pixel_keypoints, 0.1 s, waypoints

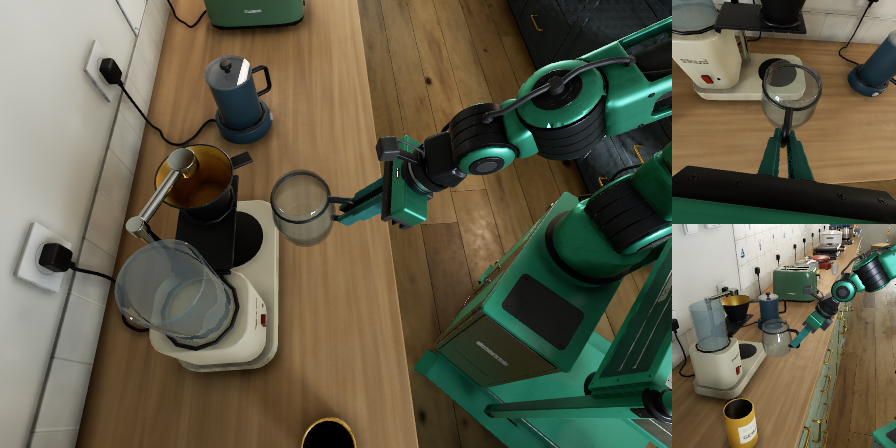R 21 -18 668, -58 31 76, 11 -89 45, 12. Camera 697, -2 -45 -89

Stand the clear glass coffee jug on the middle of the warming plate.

R552440506506491502506477495
